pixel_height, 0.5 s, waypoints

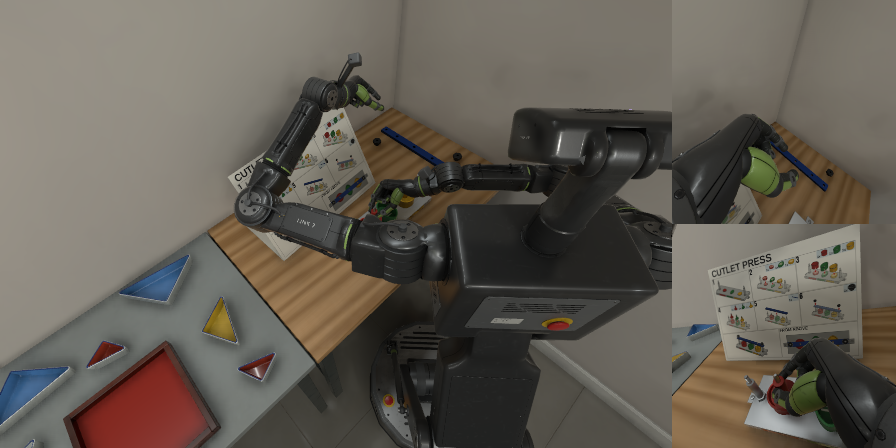R 65 777 593, -61 64 -48, -62 0 79, 5, tips 15 33 124, 16 60 125, 7 45 63, -10 43 56, -22 41 51. L 80 565 807, 76 64 10, 12 1 -99, 18, tips 15 -24 124, 15 -70 126, 7 -44 74, -10 -40 66, -21 -39 59. Base. Camera 886, -5 81 58, 100 6 0

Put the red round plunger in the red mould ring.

R368212103500494500495t501514495i502486495m500500500r500500500l500500500 L377101322500500500499t500499500i501500500m500500500r500500500l499500500 B500500500
